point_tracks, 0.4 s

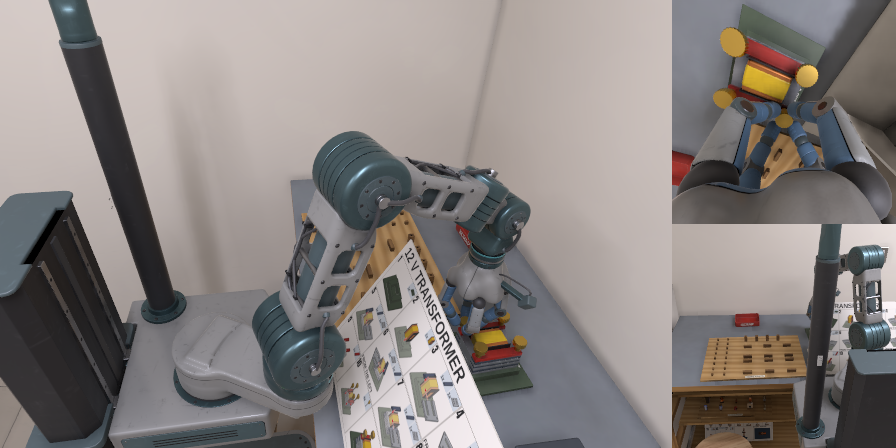R 258 187 862, -2 80 60, -98 -13 14, 20, tips 0 -19 159, 20 0 159, 0 20 159, -20 0 159. Base. Camera 764, 2 -80 -60
0: (479.4, 273.8, 0.790)
1: (476.8, 320.0, 0.859)
2: (455.8, 316.7, 0.865)
3: (0.000, -0.019, 0.159)
4: (0.020, 0.000, 0.159)
5: (0.000, 0.020, 0.159)
6: (-0.020, 0.000, 0.159)
base: (0.000, 0.000, 0.000)

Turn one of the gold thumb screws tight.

0: (479.0, 274.1, 0.791)
1: (470.1, 323.0, 0.854)
2: (462.1, 314.5, 0.871)
3: (0.000, -0.008, 0.151)
4: (0.004, 0.000, 0.148)
5: (0.000, 0.002, 0.148)
6: (-0.002, 0.000, 0.148)
